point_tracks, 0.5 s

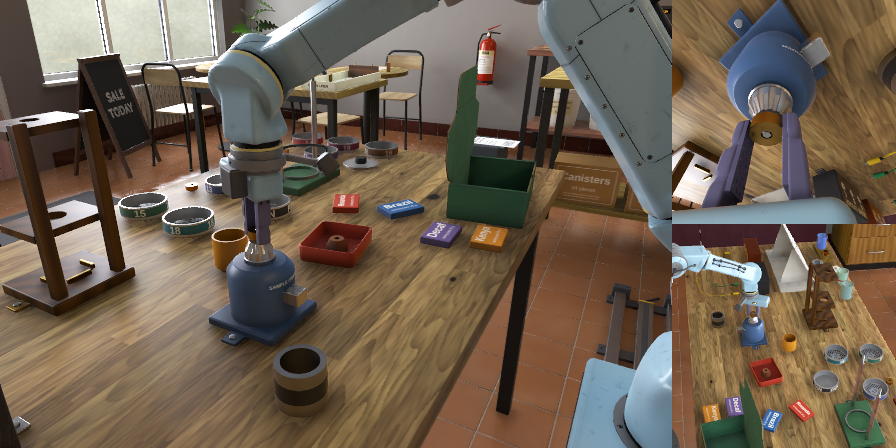R -97 12 662, -1 92 39, 56 32 -76, 25. Camera 401, -1 -92 -39
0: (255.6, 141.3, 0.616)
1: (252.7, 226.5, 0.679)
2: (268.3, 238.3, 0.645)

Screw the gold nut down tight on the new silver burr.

0: (244.8, 143.2, 0.616)
1: (260.3, 229.1, 0.677)
2: (242.1, 239.2, 0.647)
